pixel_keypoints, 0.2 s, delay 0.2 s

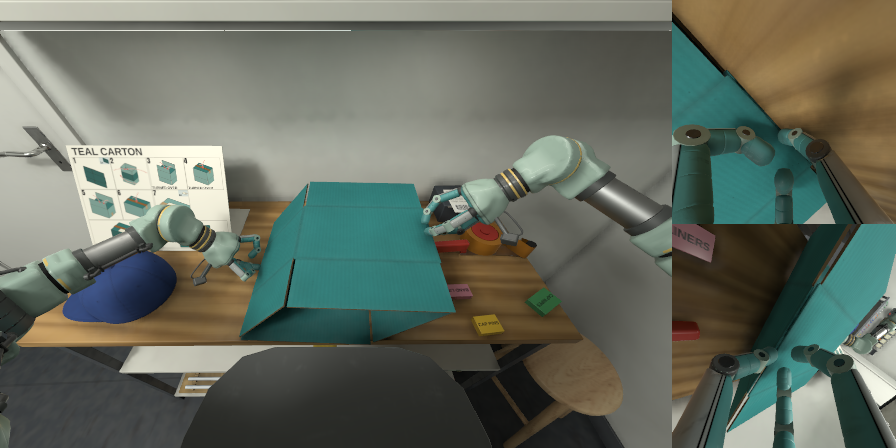R 215 7 544, -70 48 52, -71 -52 -47, 20, tips 0 -17 146, 16 9 147, -16 9 147. L -222 118 677, 56 51 65, -83 32 47, 10, tips 0 1 147, 17 -10 109, -17 -10 109. Base. Head 0 45. Camera 1376, 0 -71 -71

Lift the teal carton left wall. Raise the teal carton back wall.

R649446477599501481588484473t500497501i500500500m500500500 L403536499434566501444561495t500495497i500500500m500500500 B500500500 E500500
